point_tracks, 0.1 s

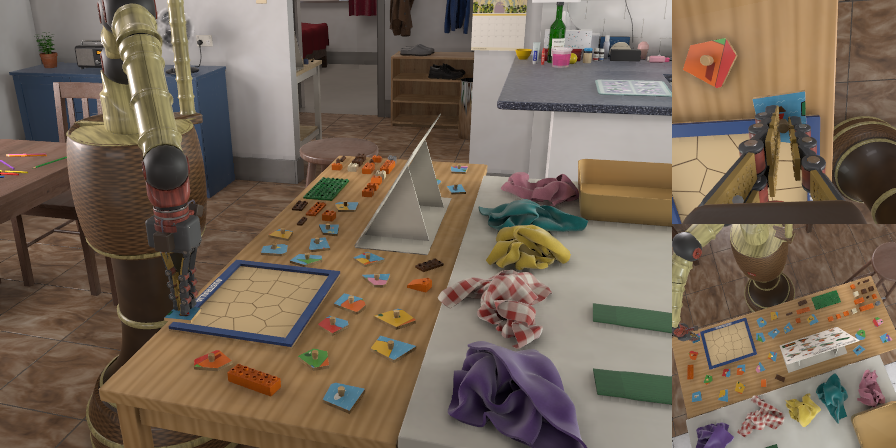R -305 153 1330, 2 92 38, -95 -10 30, 9. Base. Camera 725, -3 -92 -38
0: (174.7, 244.9, 1.284)
1: (188.1, 301.0, 1.325)
2: (175.1, 299.1, 1.334)
base: (0.000, 0.000, 0.000)

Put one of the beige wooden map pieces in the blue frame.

0: (179.5, 241.0, 1.300)
1: (189.3, 297.0, 1.340)
2: (183.2, 293.9, 1.353)
